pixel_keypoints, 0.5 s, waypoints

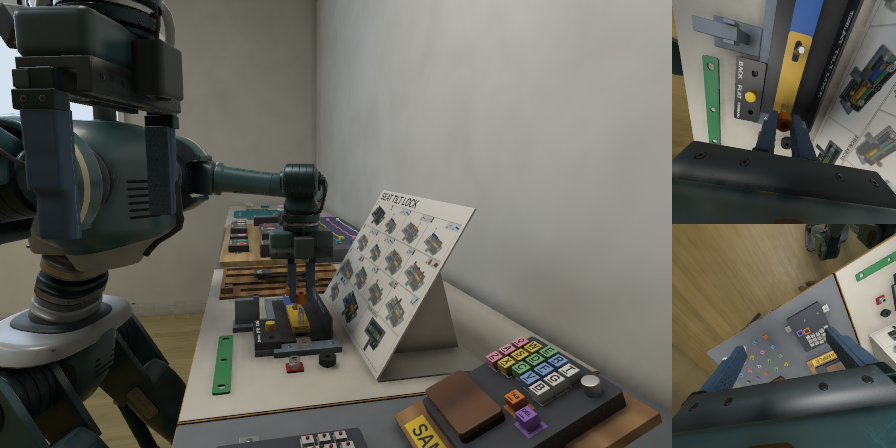R -157 -12 306, -1 99 15, 9 -14 99, 110. L -64 130 769, -1 99 14, 98 -2 22, 19. Base. Camera 332, 1 -99 -15

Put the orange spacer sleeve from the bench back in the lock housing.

R274217500 L463515501469611498458612503 B500500500
